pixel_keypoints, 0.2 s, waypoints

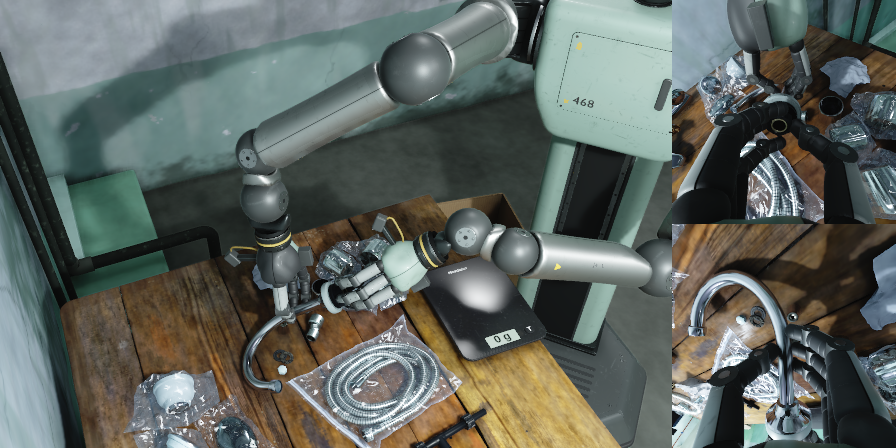R -79 152 1334, 16 83 54, 13 -56 82, 11, tips 0 -15 144, 23 10 146, 0 14 146, -23 11 146. L 22 114 1298, -82 43 37, 22 -36 91, 22, tips 0 15 144, 23 -5 142, 0 -25 148, -23 -3 141. Camera 1111, -1 -71 -70

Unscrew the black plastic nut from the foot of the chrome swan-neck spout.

R441545500453632504456621497t500518492i500497499m500477488r500486492 L572554497515588499509607495t500501500i500499500m500499500r500499500
